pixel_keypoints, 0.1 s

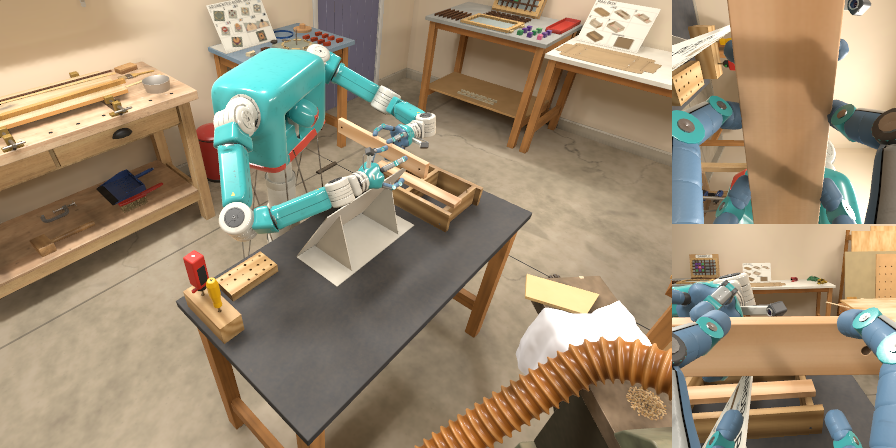R 171 -178 1271, 75 -43 50, 46 89 7, 92, tips 0 -53 123, 53 0 123, 0 53 123, -53 0 123. L 147 -249 1354, -76 43 -49, 46 -18 -87, 66, tips 0 41 122, 38 0 122, 0 -38 122, -41 0 122. Base. Camera 1033, 1 -76 -65

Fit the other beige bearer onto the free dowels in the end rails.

R526433497545384497563438498t500500500i501500500m500500500r500500500 L575356503555374515544383506t500466487i452500472m500548471r551500472 B500500500
